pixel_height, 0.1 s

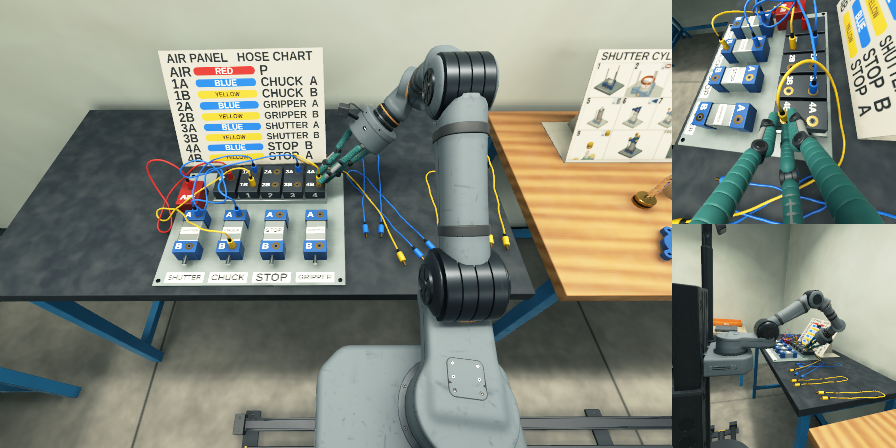R -31 609 576, -69 70 -20, -57 -35 75, 16. Base. Head 0 55. Camera 689, 0 82 57, 100 0 0

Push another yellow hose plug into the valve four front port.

R323176078500500499484 B500500500
